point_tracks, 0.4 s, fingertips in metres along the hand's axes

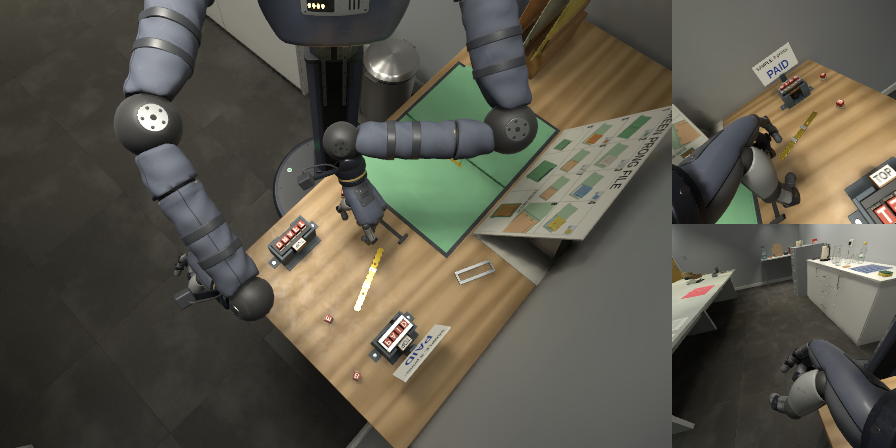R -309 118 818, -66 46 60, -31 -89 34, 22, tips 15 21 124, 15 72 126, 6 44 74, -10 40 66, -21 39 60. L 42 11 924, -13 45 89, -64 -72 27, 32, tips 16 -14 111, 16 -79 112, 7 -43 74, -10 -40 66, -22 -40 59. Base. Camera 981, -1 -36 -93
0: (208.6, 258.0, 0.746)
1: (182.2, 292.4, 0.811)
2: (178.4, 272.5, 0.825)
3 thumb: (0.015, 0.021, 0.124)
4 index: (0.015, 0.072, 0.126)
5 middle: (0.006, 0.044, 0.074)
6 ring: (-0.010, 0.040, 0.066)
7 little: (-0.021, 0.039, 0.060)
10: (363.5, 201.8, 0.818)
11: (346.0, 219.7, 0.931)
12: (361.1, 236.6, 0.917)
13 thumb: (0.016, -0.014, 0.111)
14 index: (0.016, -0.079, 0.112)
15 middle: (0.007, -0.043, 0.074)
16 ring: (-0.010, -0.040, 0.066)
17 little: (-0.022, -0.040, 0.059)
base: (0.000, 0.000, 0.000)

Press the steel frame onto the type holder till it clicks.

0: (208.8, 258.0, 0.746)
1: (182.4, 292.4, 0.811)
2: (178.7, 272.5, 0.826)
3 thumb: (0.016, 0.022, 0.124)
5 middle: (0.006, 0.044, 0.073)
6 ring: (-0.010, 0.040, 0.065)
7 little: (-0.021, 0.039, 0.059)
10: (406.3, 215.9, 0.819)
11: (387.0, 231.0, 0.935)
12: (399.1, 246.6, 0.921)
13 thumb: (0.016, -0.020, 0.108)
14 index: (0.016, -0.074, 0.111)
15 middle: (0.007, -0.043, 0.072)
16 ring: (-0.010, -0.040, 0.064)
17 little: (-0.021, -0.040, 0.057)
base: (0.000, 0.000, -0.001)
